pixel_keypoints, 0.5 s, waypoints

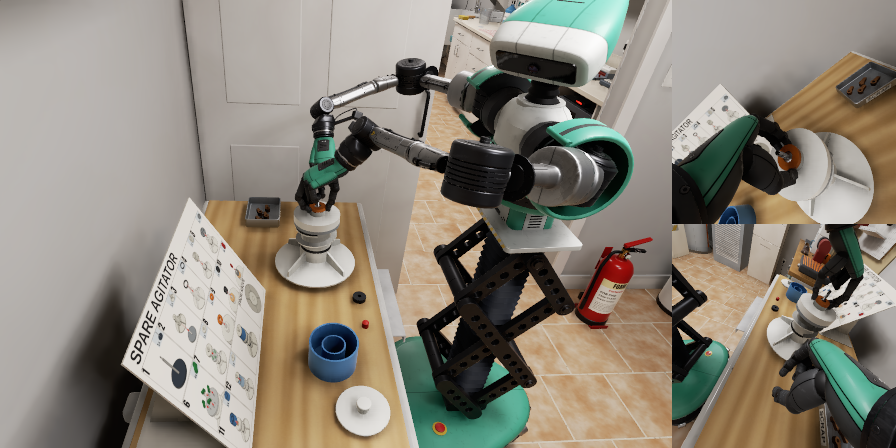R -6 -114 1271, 15 83 53, -9 55 -83, 8, tips 15 30 124, 15 63 125, 6 43 74, -10 40 66, -22 39 60. L -45 -44 1056, -7 83 55, 99 1 11, 31, tips 15 -22 124, 24 -68 125, 6 -67 125, -11 -43 56, -22 -42 51. Base. Camera 751, 6 -83 -56

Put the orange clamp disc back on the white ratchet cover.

R490383500497436503496445497t500500500i499500500m500500500r500500500l500500500 L483404500492472501468471500t500504500i500496500m500497500r500500500l500500500
